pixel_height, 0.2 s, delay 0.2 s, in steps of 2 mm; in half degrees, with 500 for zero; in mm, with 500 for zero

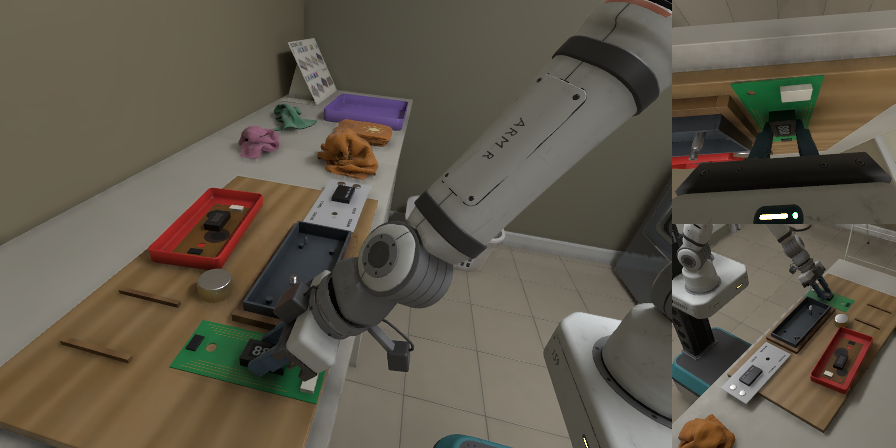R -60 372 289, -63 77 13, -21 -1 -98, 30. Camera 1258, 4 52 85, 100 -7 0

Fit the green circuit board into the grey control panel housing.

R265348446500500500494
